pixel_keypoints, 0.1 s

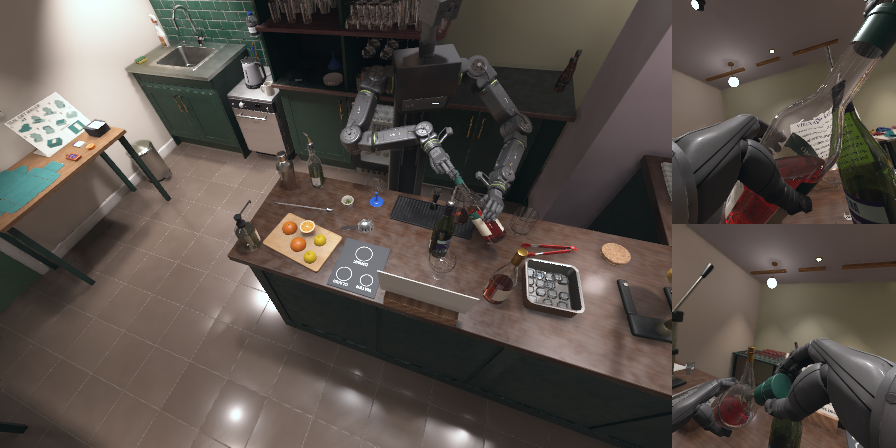R 424 -178 1128, 59 80 12, -30 35 -89, 26, tips 13 15 105, 20 55 106, 6 54 105, -9 36 48, -18 35 44. L 524 -33 1146, -57 80 17, 6 -16 98, 71, tips 12 5 104, 17 -83 106, 3 -74 107, -11 -75 102, -23 -79 90. Base. Camera 1141, -10 -61 -79

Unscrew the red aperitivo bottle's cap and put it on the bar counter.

R598384500616423494616426506t500509499i500496498m500496499r500500500l500500500 L663444499638482493645487506t505441490i500530501m500518496r500499500l500500500 B500500500
